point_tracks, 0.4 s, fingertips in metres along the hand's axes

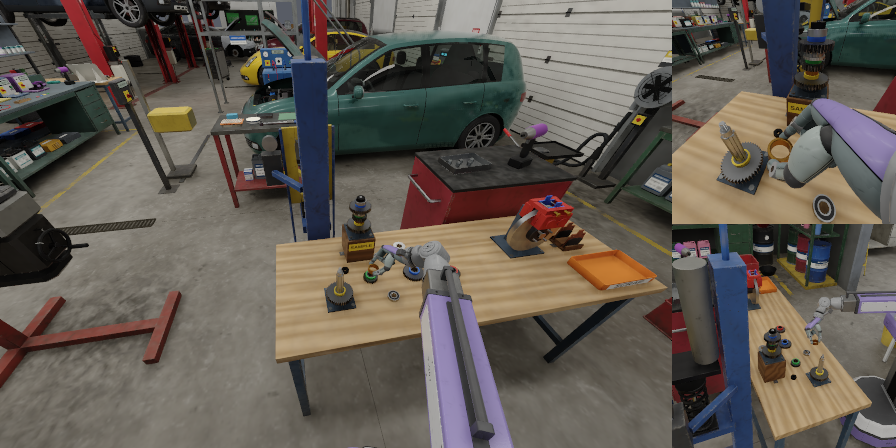R 134 152 892, -62 68 40, -17 -61 77, 14, tips 15 21 122, 16 67 123, 7 33 70, -8 28 64, -17 31 56. Camera 861, 0 -78 -63
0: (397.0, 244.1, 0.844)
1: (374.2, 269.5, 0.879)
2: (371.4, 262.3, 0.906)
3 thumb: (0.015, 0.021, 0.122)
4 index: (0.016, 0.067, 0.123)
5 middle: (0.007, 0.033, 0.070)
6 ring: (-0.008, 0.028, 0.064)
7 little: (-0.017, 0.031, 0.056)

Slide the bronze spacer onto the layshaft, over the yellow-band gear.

0: (369.8, 238.0, 0.817)
1: (348.1, 263.0, 0.862)
2: (347.0, 258.7, 0.878)
3 thumb: (0.017, 0.040, 0.117)
4 index: (0.018, 0.050, 0.119)
5 middle: (0.007, 0.032, 0.071)
6 ring: (-0.008, 0.028, 0.063)
7 little: (-0.016, 0.031, 0.058)
